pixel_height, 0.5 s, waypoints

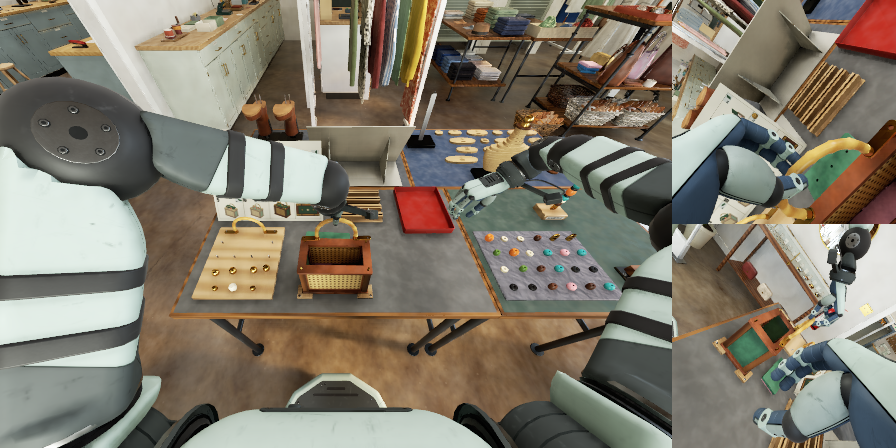R 326 429 387, -17 99 -3, -98 -17 -13, 29, tips 13 18 104, 20 60 106, 5 60 105, -9 34 56. L -1 442 381, -1 100 -1, -3 -1 -100, 6, tips 12 -29 105, 20 -48 105, 5 -48 105, -8 -36 47. Base. Head 0 50. Camera 679, 0 77 64, 100 0 0

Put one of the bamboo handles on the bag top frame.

R462213250500500500501t499499500i500499499m500499499r500500500 L335218232502502501494t501489497i500506498m500506498r500500500 B500500500 E501500
